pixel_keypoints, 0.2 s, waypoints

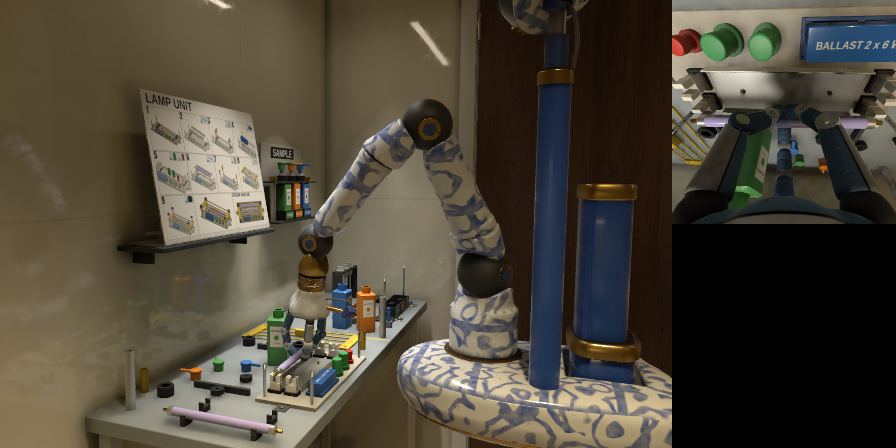R -68 281 1151, -10 98 19, -78 4 -62, 8, tips 0 -5 146, 6 4 146, -20 12 146. Base. Camera 430, 0 -100 -8

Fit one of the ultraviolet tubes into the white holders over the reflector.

R473616500471693497463695502t500510494i488492491m514491493
